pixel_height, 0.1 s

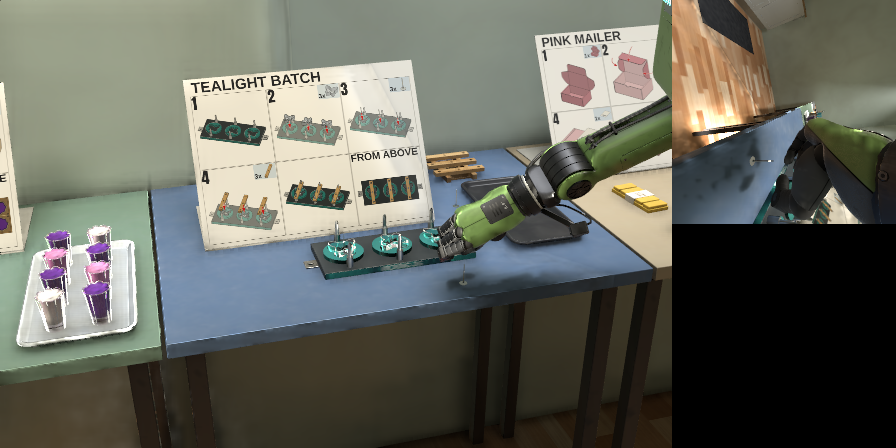R 169 608 1128, -42 76 50, -81 -6 -58, 8, tips 17 30 107, 18 63 108, 7 43 75, -10 40 66. Base. Camera 648, -1 44 90, 100 3 0

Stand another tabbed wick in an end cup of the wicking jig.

R457251052496501497499t500500500i499500500m500500500r500500500 B500500500
